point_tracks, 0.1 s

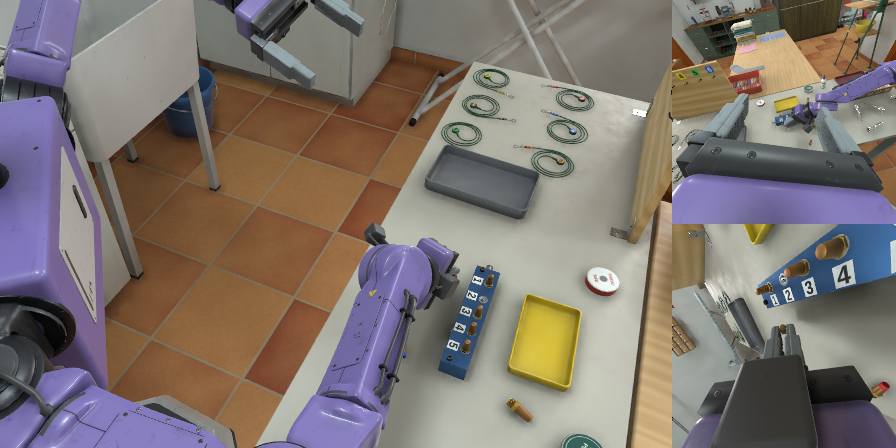R 177 78 942, 49 6 87, -45 87 19, 8. L -7 -226 766, 79 60 -12, -60 74 -29, 94. Camera 786, 1 -69 -72
0: (418.5, 273.0, 0.837)
1: (450.0, 264.1, 0.939)
2: (441.4, 279.3, 0.945)
10: (257.8, -1.8, 0.780)
11: (302.4, 78.8, 0.749)
12: (355.7, 20.9, 0.782)

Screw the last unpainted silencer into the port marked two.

0: (421.5, 267.3, 0.833)
1: (457.6, 266.6, 0.930)
2: (454.7, 282.6, 0.929)
10: (257.7, -1.8, 0.780)
11: (302.3, 78.7, 0.749)
12: (355.5, 20.8, 0.782)
